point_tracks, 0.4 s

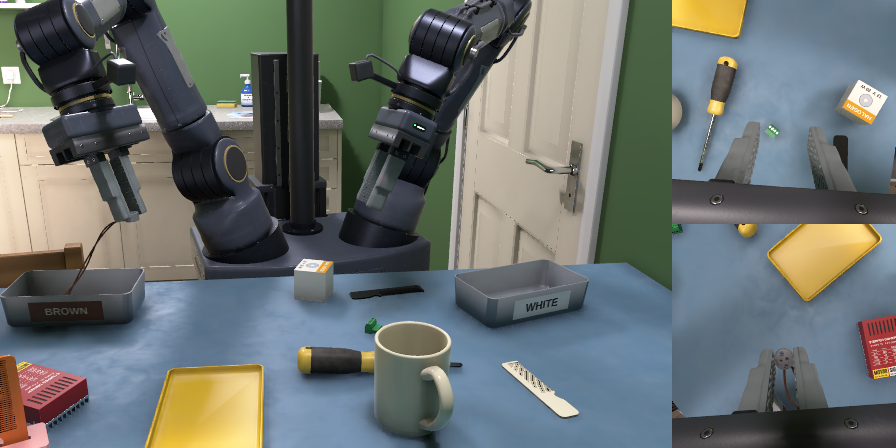R -255 -19 765, 34 93 12, -48 29 -83, 15. L 48 -36 840, -41 91 12, -22 -23 95, 40. Base. Camera 1304, 0 -95 -30
0: (89.0, 114.1, 0.750)
1: (137.8, 203.7, 0.779)
2: (116.1, 211.3, 0.750)
10: (407.8, 113.6, 0.826)
11: (364.5, 192.2, 0.869)
12: (376.8, 200.5, 0.812)
base: (0.000, 0.000, 0.000)

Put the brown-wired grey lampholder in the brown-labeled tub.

0: (111.9, 109.9, 0.767)
1: (172.2, 189.3, 0.793)
2: (164.0, 193.9, 0.775)
10: (357.9, 98.2, 0.791)
11: (299.9, 167.5, 0.841)
12: (300.8, 177.0, 0.784)
